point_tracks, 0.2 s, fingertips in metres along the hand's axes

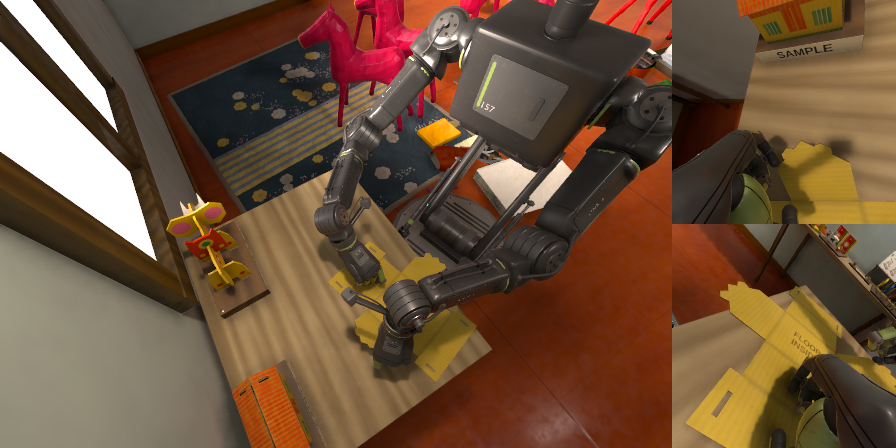R 80 135 851, 2 48 88, 72 60 -35, 27, tips 16 18 106, 16 75 107, 6 44 74, -10 40 66, -22 39 60. L 115 259 711, 18 13 98, 25 -96 9, 28, tips 16 -17 106, 16 -78 107, 6 -43 74, -10 -40 66, -21 -39 59. Base. Camera 806, -6 -50 -86
0: (367.0, 255.0, 0.745)
1: (357.8, 266.2, 0.859)
2: (370.5, 277.2, 0.842)
3 thumb: (0.016, 0.018, 0.106)
4 index: (0.016, 0.075, 0.107)
5 middle: (0.006, 0.044, 0.074)
6 ring: (-0.010, 0.040, 0.066)
7 little: (-0.022, 0.039, 0.060)
10: (383.5, 349.0, 0.594)
11: (387.1, 324.8, 0.713)
12: (382.2, 345.7, 0.709)
13 thumb: (0.016, -0.017, 0.106)
14 index: (0.016, -0.078, 0.107)
15 middle: (0.006, -0.043, 0.074)
16 ring: (-0.010, -0.040, 0.066)
17 little: (-0.021, -0.039, 0.059)
base: (0.000, 0.000, 0.000)

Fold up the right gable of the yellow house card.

0: (367.0, 256.0, 0.751)
1: (357.1, 266.2, 0.865)
2: (370.5, 277.9, 0.848)
4 index: (0.015, 0.081, 0.111)
7 little: (-0.021, 0.039, 0.060)
10: (382.8, 347.7, 0.592)
11: (391.6, 320.5, 0.707)
12: (385.2, 338.8, 0.709)
13 thumb: (0.016, -0.016, 0.107)
14 index: (0.017, -0.071, 0.107)
17 little: (-0.021, -0.039, 0.060)
